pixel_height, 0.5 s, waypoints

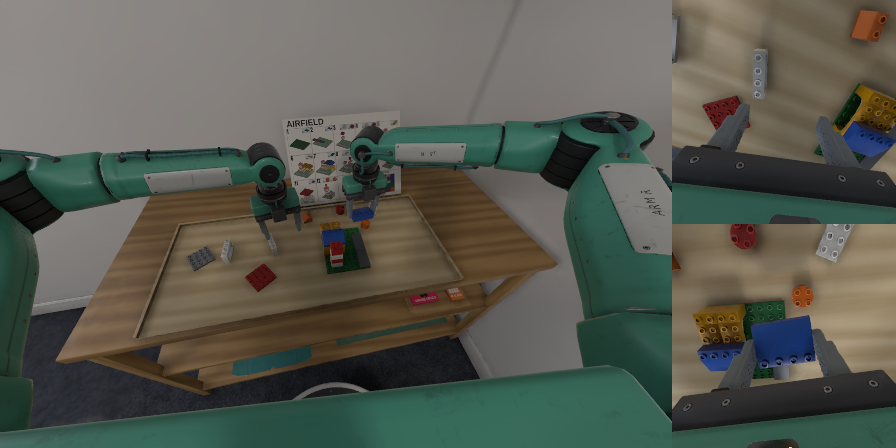R 76 461 488, 0 100 0, 96 0 27, 62. L -148 465 415, 0 100 0, 93 0 36, 77. Base. Camera 571, 0 73 69, 100 0 0

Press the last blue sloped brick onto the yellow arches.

R329217084500512501489 L224234105499475500500 B500500500
